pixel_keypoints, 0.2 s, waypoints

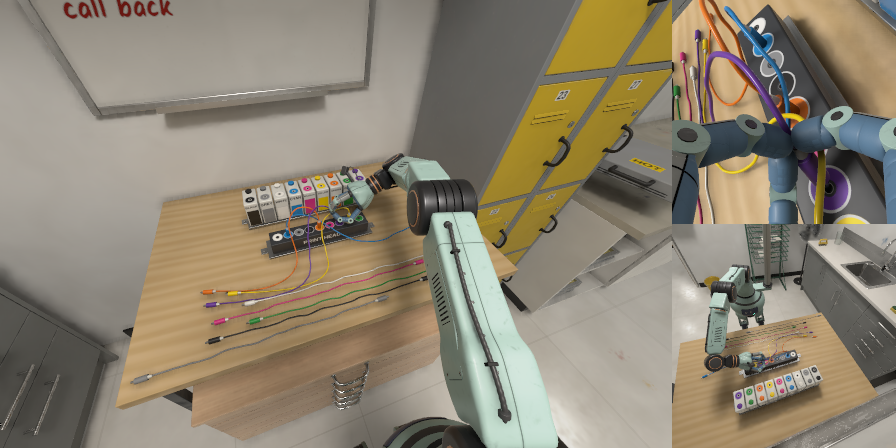R -16 -33 820, -82 55 15, 33 25 91, 2, tips 0 -3 132, 11 7 132, -10 5 131. Base. Camera 647, 0 -72 -70

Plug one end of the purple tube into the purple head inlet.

R525451498494482504495484493t500503498i497497498m502499499 B500500500
